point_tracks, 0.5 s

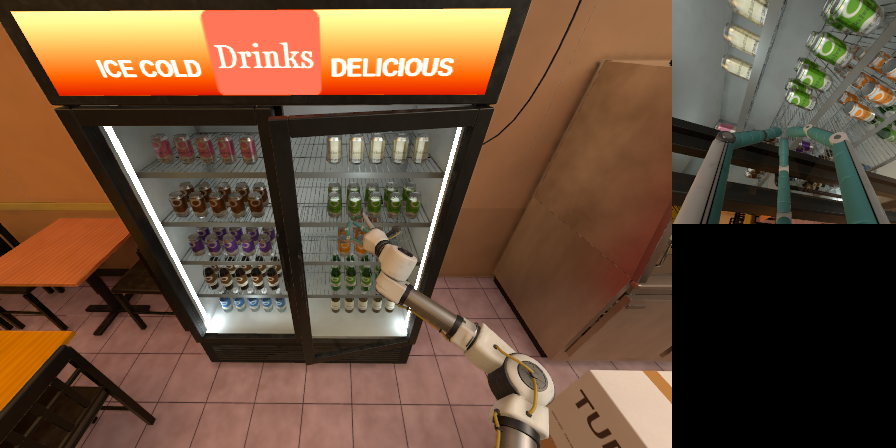R 62 -7 958, -40 -40 83, -5 91 41, 9, tips 0 -11 200, 9 6 200, -9 5 199. Base. Head 0 36. Camera 986, 0 -81 -59
0: (367.8, 235.1, 0.859)
1: (352.0, 217.5, 0.952)
2: (351.4, 224.5, 0.964)
3: (0.000, -0.011, 0.200)
4: (0.009, 0.006, 0.200)
5: (-0.009, 0.005, 0.199)
base: (0.000, 0.000, 0.000)
head: (0.000, 0.630)

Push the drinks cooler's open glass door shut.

0: (362.7, 226.9, 0.920)
1: (349.0, 208.8, 1.009)
2: (348.8, 215.2, 1.024)
3: (0.000, -0.012, 0.199)
4: (0.010, 0.005, 0.200)
5: (-0.009, 0.005, 0.200)
